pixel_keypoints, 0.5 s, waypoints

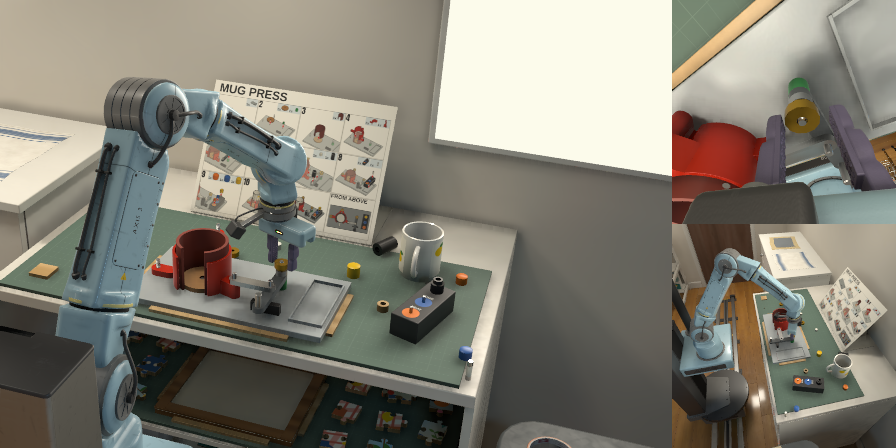R -113 60 1639, -6 88 47, 80 33 -50, 36. Base. Camera 1762, 5 -89 -46

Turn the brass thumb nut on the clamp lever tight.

R440467491424558475451550506
